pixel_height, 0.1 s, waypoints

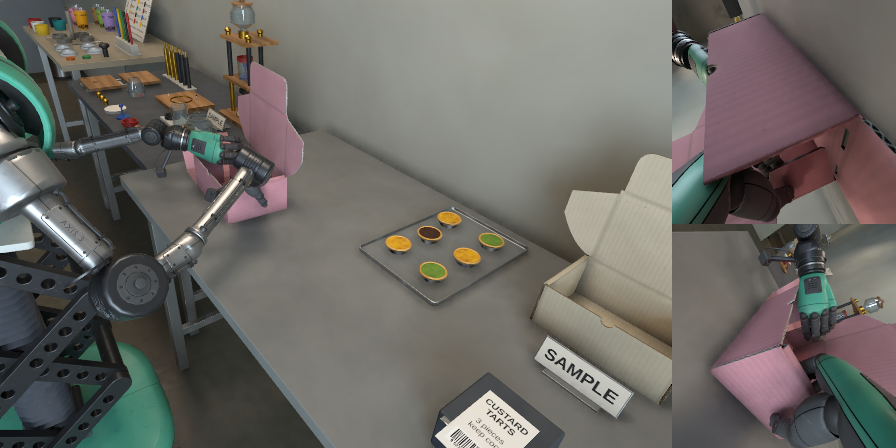R -151 551 952, 29 89 35, -53 -16 83, 28, tips 15 36 124, 21 79 125, 4 78 125, -12 76 121, -28 71 109. L -238 528 1147, 69 33 65, -69 1 72, 0, tips 13 -42 123, 21 -54 125, 4 -54 126, -12 -43 119, -28 -49 110. Base. Camera 594, 3 54 84, 100 -5 0

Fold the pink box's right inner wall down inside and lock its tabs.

R261200041500499500483t501513495i499491499m500495499r499498501l500504500 L238159055500499501500t505474488i499515494m501509496r500498501l500500500 B500500500
